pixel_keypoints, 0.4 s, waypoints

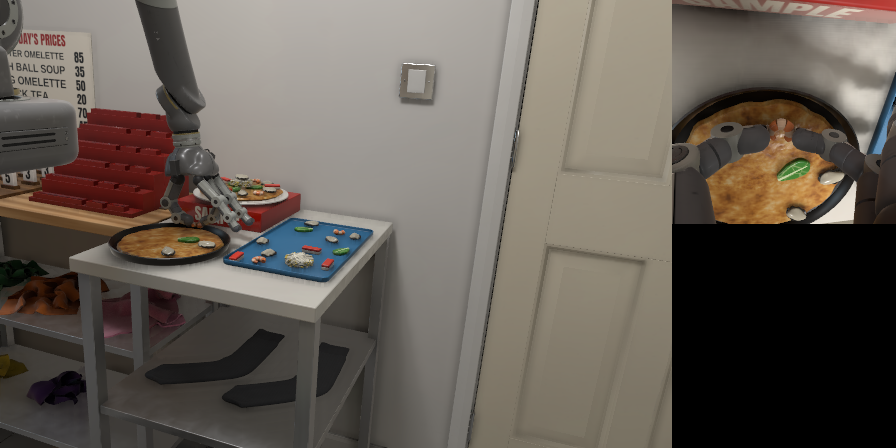R -311 0 1187, 7 97 23, 95 1 -32, 20, tips 0 -25 158, 30 112 167, 0 18 160, -30 112 166. Base. Camera 379, 6 -96 -27

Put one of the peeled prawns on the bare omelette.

R351426503354504501363505505t500502499i500505496m500498499r500500500 B500500500
